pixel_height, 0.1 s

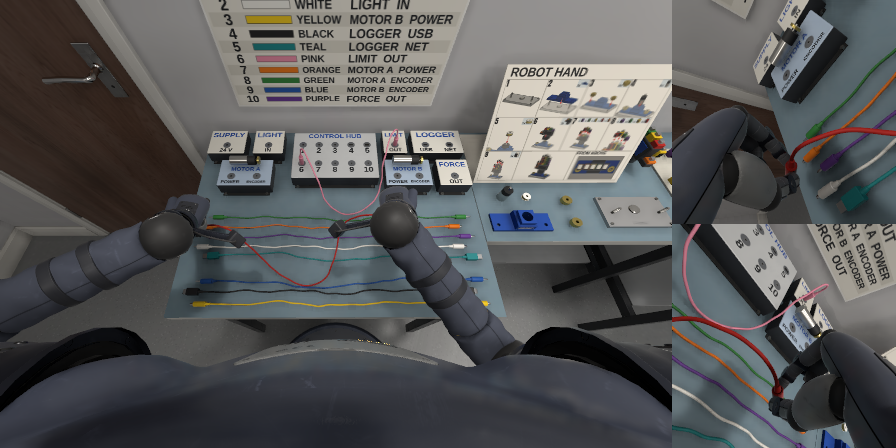R 139 566 299, 32 95 2, 0 -2 100, 1, tips 14 36 125, 16 59 126, 6 45 63, -10 43 56, -22 41 51. L -318 574 283, -35 94 1, 1 1 -100, 1, tips 15 -36 124, 16 -59 125, 7 -45 63, -10 -43 56, -22 -42 51. Base. Head 0 63. Camera 667, 0 89 45, 100 0 0

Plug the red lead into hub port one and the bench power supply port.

R376209109500499518499t502510497i501491498m500499499r500501499l501499500 L200215103500501482499t501491498i501509498m500500500r500500500l500500500 B500500500
